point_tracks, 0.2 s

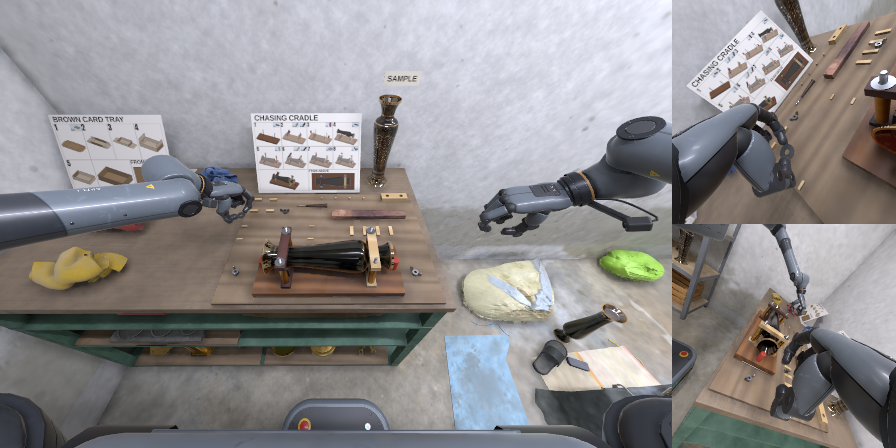R 353 16 504, -23 62 75, -96 -28 -6, 17, tips 17 23 107, 26 70 109, 6 44 75, -13 40 66. L -280 -27 657, 2 68 73, -42 67 -62, 9, tips 17 -28 108, 25 -62 109, 6 -45 65, -13 -42 58. Base. Head 0 47. Camera 600, 0 -68 -73
0: (540.7, 190.9, 0.414)
1: (499.4, 232.3, 0.505)
2: (484.1, 227.5, 0.503)
3: (0.017, 0.023, 0.107)
4: (0.026, 0.070, 0.109)
5: (0.006, 0.044, 0.075)
6: (-0.013, 0.040, 0.066)
10: (224.0, 180.1, 0.570)
11: (236.1, 216.9, 0.648)
12: (242.7, 210.7, 0.666)
13: (0.017, -0.028, 0.108)
14: (0.025, -0.062, 0.109)
15: (0.006, -0.045, 0.065)
16: (-0.013, -0.042, 0.058)
base: (0.000, 0.000, 0.000)
head: (0.001, 0.821)

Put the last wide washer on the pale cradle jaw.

0: (540.8, 190.9, 0.415)
1: (499.4, 232.2, 0.505)
2: (484.2, 227.5, 0.503)
3: (0.017, 0.023, 0.108)
5: (0.006, 0.044, 0.074)
10: (227.6, 175.4, 0.551)
11: (240.1, 212.9, 0.633)
12: (245.1, 208.6, 0.645)
13: (0.018, -0.032, 0.106)
14: (0.025, -0.058, 0.108)
16: (-0.013, -0.041, 0.059)
